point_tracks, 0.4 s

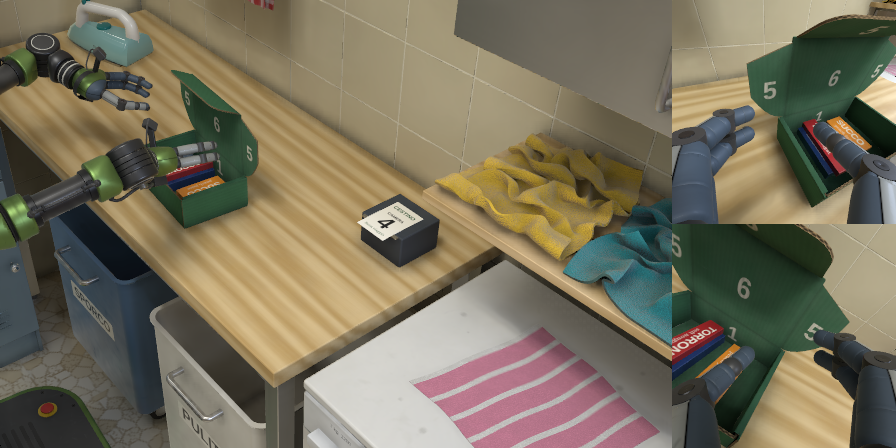R -278 -141 1721, 62 -19 76, 75 -11 -65, 59, tips 0 -39 145, 12 37 146, -12 38 147. L -432 -284 1894, 92 21 34, 15 60 -78, 59, tips 0 39 145, 12 -37 147, -12 -37 146. Base. Camera 1102, 3 -80 -60
0: (152.2, 161.7, 1.630)
1: (186.2, 156.7, 1.747)
2: (211.5, 150.5, 1.695)
3: (0.000, -0.039, 0.145)
4: (0.012, 0.037, 0.146)
5: (-0.012, 0.038, 0.147)
10: (87.9, 81.9, 1.854)
11: (141.7, 105.1, 1.863)
12: (142.8, 87.9, 1.925)
13: (0.000, 0.039, 0.145)
14: (0.012, -0.037, 0.147)
15: (-0.012, -0.037, 0.146)
base: (0.000, 0.000, 0.000)

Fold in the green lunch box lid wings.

0: (165.1, 167.0, 1.602)
1: (189.9, 156.4, 1.722)
2: (220.9, 160.8, 1.683)
5: (-0.012, 0.038, 0.146)
10: (87.9, 82.0, 1.854)
11: (141.7, 105.3, 1.863)
12: (142.8, 87.8, 1.925)
14: (0.012, -0.038, 0.147)
15: (-0.012, -0.038, 0.146)
